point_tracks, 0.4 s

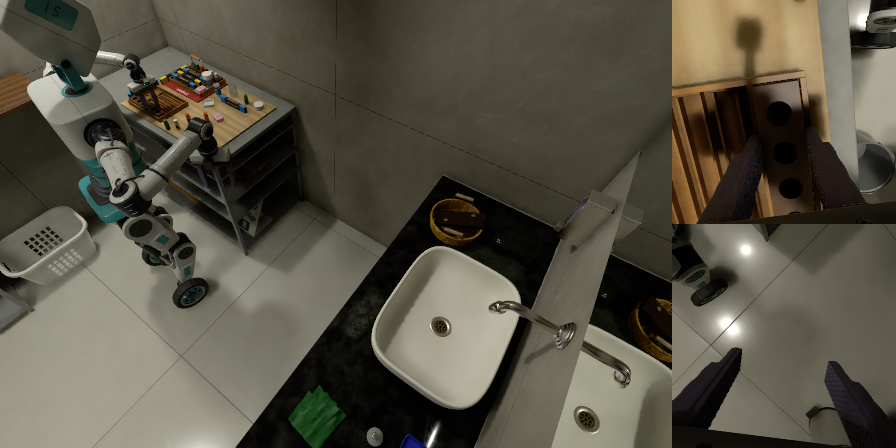R -435 -149 1318, -2 59 80, 100 0 2, 87. L -967 -610 1853, -1 60 80, -59 65 -49, 43. Base. Camera 2007, 1 -60 -80
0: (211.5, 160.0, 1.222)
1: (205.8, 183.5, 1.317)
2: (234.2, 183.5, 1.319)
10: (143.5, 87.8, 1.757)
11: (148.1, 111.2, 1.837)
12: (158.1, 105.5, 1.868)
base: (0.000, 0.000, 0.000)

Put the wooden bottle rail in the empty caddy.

0: (211.5, 160.0, 1.222)
1: (205.9, 183.5, 1.317)
2: (234.2, 183.5, 1.319)
10: (143.5, 87.8, 1.756)
11: (146.8, 111.9, 1.833)
12: (159.2, 104.8, 1.872)
